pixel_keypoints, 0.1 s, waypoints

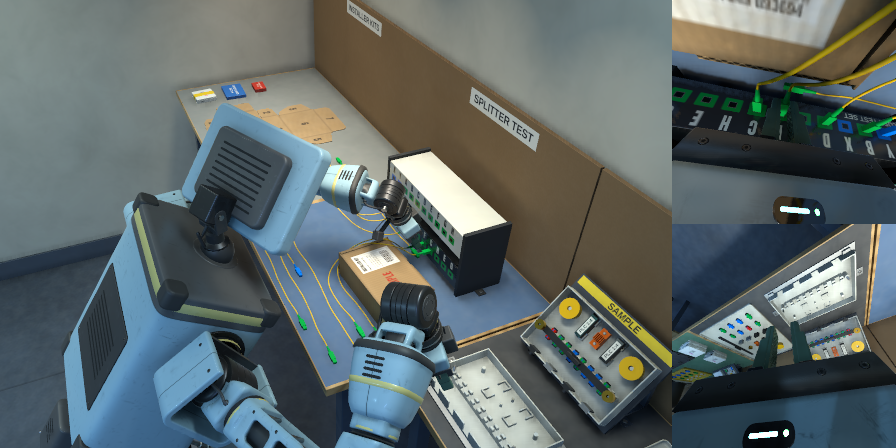R 195 275 1087, 38 70 60, -11 -61 78, 19. L 226 54 1725, 42 60 68, -39 -56 73, 11. Base. Camera 1149, 0 -80 -61

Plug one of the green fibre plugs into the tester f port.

R586668500609740500604713500 L567488502579523500582528505 B500500500
